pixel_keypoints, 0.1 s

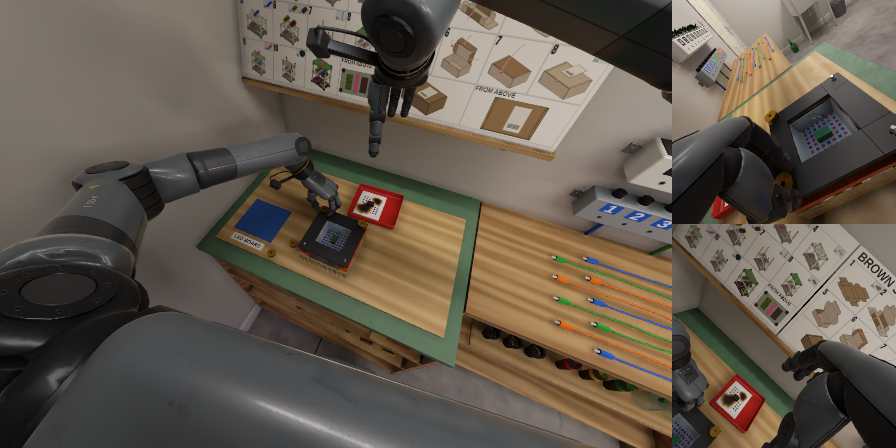R 78 -169 425, 0 56 83, 27 -80 54, 96, tips 17 -13 122, 29 106 123, 6 107 125, -18 107 121. L -38 -46 768, 0 56 83, -95 -25 17, 17, tips 18 -29 123, 25 -61 124, 6 -63 124, -14 -42 56. Base. Head 16 56. Camera 711, 0 -56 -83

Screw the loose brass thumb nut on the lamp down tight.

R558236499538386499550328499 L485436499484473500489479497t500475491i499510497m500512495r500500500 B500500500
